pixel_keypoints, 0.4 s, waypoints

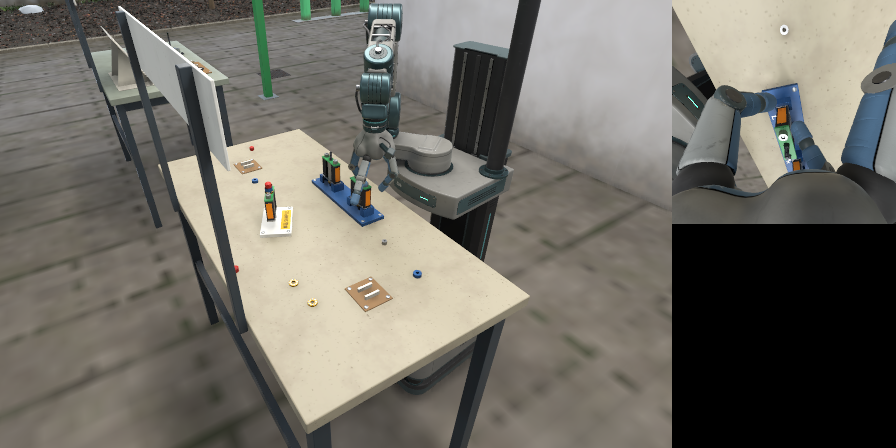R 101 -111 1167, 2 81 58, -90 -24 37, 32, tips 0 -26 158, 124 0 138, 0 26 157, -124 0 138. Base. Camera 732, -2 -81 -58

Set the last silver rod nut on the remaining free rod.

R550446481558508479538499484t500500500i500500500m500500500r500500500 B500500500
